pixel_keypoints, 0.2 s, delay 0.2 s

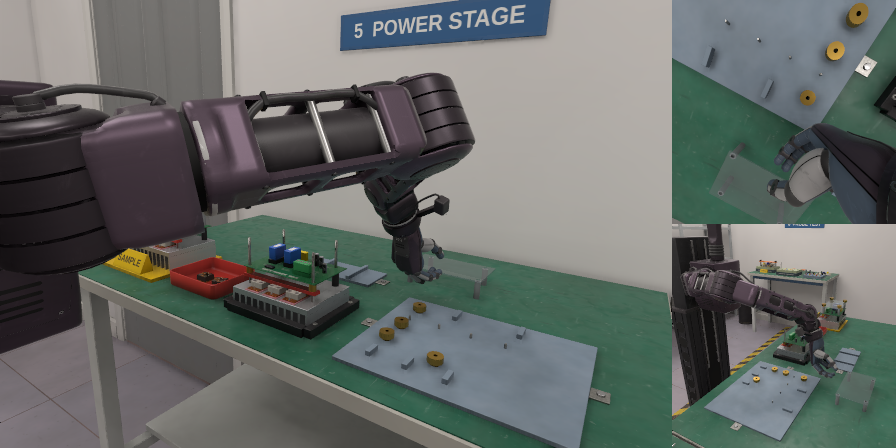R 186 72 801, 70 22 68, -29 96 0, 17, tips 13 24 104, 20 54 105, 5 54 105, -8 34 55, -18 33 50. Base. Camera 324, 2 -97 -24

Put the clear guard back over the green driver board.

R564554538604558534599581534t500500500i500500500m500500500r500500500l501500499 B500500500
